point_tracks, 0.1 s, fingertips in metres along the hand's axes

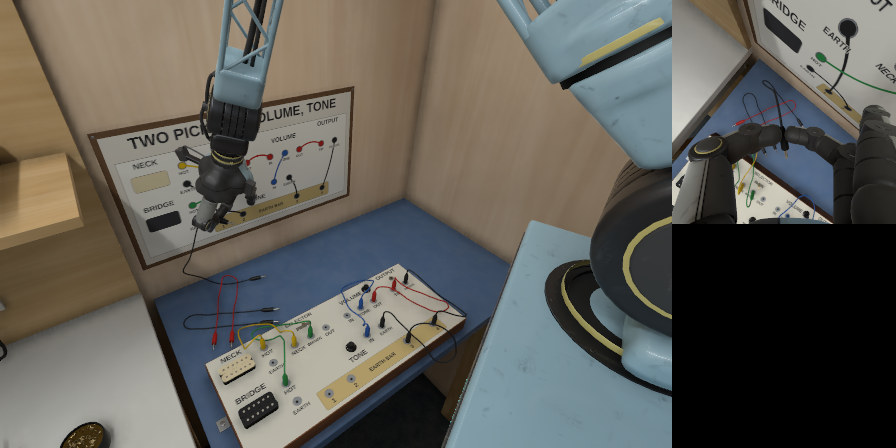R -267 -11 795, -34 64 69, 32 -61 72, 3, tips 0 -15 158, 30 109 170, 0 11 161, -30 101 173. Base. Camera 724, 2 -81 -59
0: (222.5, 179.2, 0.712)
1: (213.2, 221.0, 0.787)
2: (218.9, 214.9, 0.803)
3 thumb: (0.000, -0.015, 0.158)
4 index: (0.030, 0.109, 0.170)
5 middle: (0.000, 0.011, 0.161)
6 ring: (-0.030, 0.101, 0.173)
base: (0.000, 0.000, 0.000)

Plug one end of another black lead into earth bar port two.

0: (212.2, 160.9, 0.669)
1: (199.3, 202.4, 0.747)
2: (205.7, 197.4, 0.761)
3 thumb: (0.000, -0.002, 0.150)
4 index: (0.030, 0.112, 0.168)
5 middle: (0.000, -0.010, 0.147)
6 ring: (-0.030, 0.102, 0.173)
